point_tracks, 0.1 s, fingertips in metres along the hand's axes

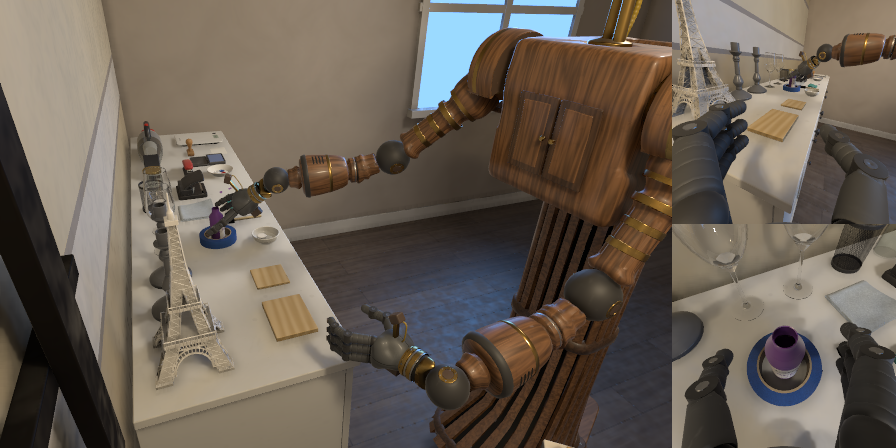R -360 -14 1350, -81 48 34, 5 -52 85, 124, tips 0 -70 146, 23 71 147, 0 72 147, -23 71 147. L 31 200 915, -70 -36 62, 71 -31 63, 84, tips 0 52 145, 23 -50 147, 0 -50 147, -23 -50 147. Camera 707, 3 -88 -47
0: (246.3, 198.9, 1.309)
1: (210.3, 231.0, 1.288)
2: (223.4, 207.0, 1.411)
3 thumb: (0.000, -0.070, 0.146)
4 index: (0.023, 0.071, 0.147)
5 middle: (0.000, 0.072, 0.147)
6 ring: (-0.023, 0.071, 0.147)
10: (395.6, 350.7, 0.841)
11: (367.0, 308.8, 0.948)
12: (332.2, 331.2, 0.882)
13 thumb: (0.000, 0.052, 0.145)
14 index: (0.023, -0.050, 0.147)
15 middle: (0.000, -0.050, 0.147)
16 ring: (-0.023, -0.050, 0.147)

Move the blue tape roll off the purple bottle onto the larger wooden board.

0: (244.7, 200.5, 1.310)
1: (210.8, 233.4, 1.296)
2: (221.2, 208.6, 1.408)
3 thumb: (0.000, -0.060, 0.149)
4 index: (0.023, 0.066, 0.148)
5 middle: (0.000, 0.067, 0.148)
6 ring: (-0.023, 0.066, 0.148)
10: (395.6, 350.8, 0.841)
11: (367.0, 308.8, 0.948)
12: (332.1, 331.2, 0.882)
14 index: (0.023, -0.050, 0.146)
15 middle: (0.000, -0.050, 0.146)
16 ring: (-0.023, -0.050, 0.146)
